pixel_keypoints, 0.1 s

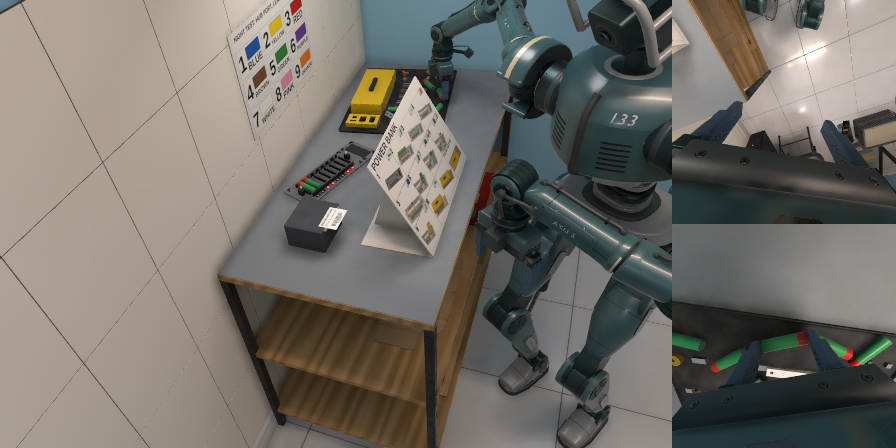R 362 -454 1897, 12 72 68, 10 68 -73, 64. L 321 82 1065, 13 72 68, 55 52 -66, 110. Base. Camera 1044, -13 -72 -68

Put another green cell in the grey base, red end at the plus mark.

R600239485597280484602296487 L671494500 B500500500
